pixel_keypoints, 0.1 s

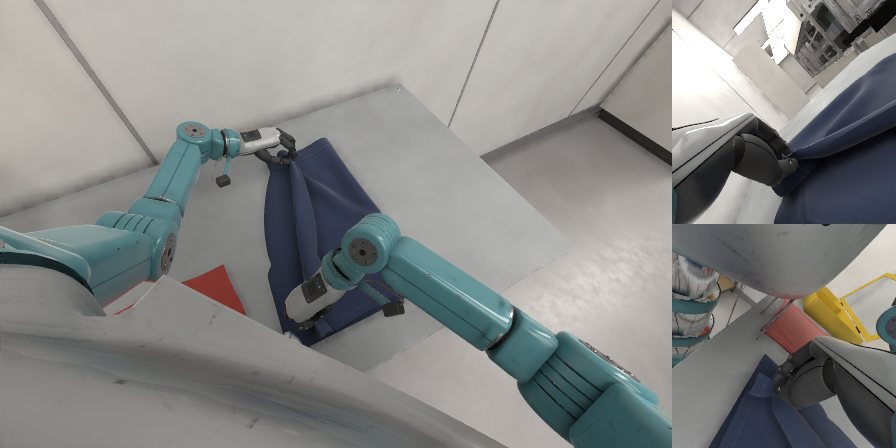R -42 172 553, 0 53 85, -94 30 -19, 0, tips 15 44 123, 23 56 125, 4 56 125. L -122 -166 764, 45 27 85, -78 59 22, 0, tips 20 -42 122, 21 -59 125, 4 -56 124. Base. Head 25 58. Camera 603, 0 -53 -85

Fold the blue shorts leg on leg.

R470607497483634499467644495t501487502i498505500m500506501 L419365498446408500456395496t494513502i501496500m501492501 B500500500 E500500
